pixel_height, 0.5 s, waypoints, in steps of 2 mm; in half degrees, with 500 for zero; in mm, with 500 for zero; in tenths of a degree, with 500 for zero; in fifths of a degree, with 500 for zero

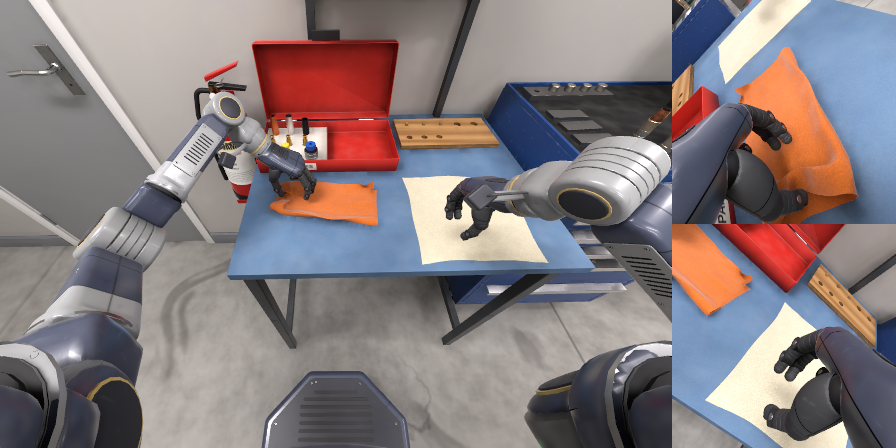R 242 380 296, 0 100 -1, -12 1 99, 35, tips 15 22 124, 24 72 125, 6 72 126, -10 40 66, -21 39 59. L -112 466 467, 3 100 0, -100 3 8, 53, tips 15 -13 125, 24 -81 126, 6 -82 126, -10 -41 66, -22 -39 60. Base. Head 0 52. Camera 1340, 0 79 61, 100 0 0

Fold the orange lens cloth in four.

R459223480t500501500i500500500m500500500r500500500l500500500 L283192436500500499503t500502500i500498500m500499500r500500500l500500500 B500500500
